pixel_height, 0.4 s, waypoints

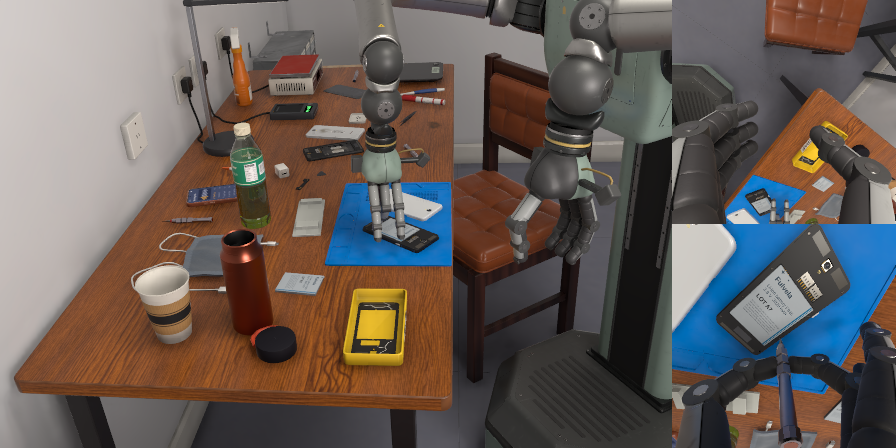R 30 711 1275, -7 100 -1, 19 0 -98, 5, tips 0 -13 129, 23 81 144, 0 10 131, -23 81 144. L 245 553 862, -16 98 -8, -90 -18 -40, 52, tips 0 36 145, 23 -34 146, 0 -34 146, -23 -34 146. Base. Camera 770, -4 49 87, 100 8 0

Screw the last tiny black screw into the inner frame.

R376214057500611500495t500521483i500501499m500467468r500501500 L541248216500500500499t500500500i500500500m500500500r500500500 B500500500
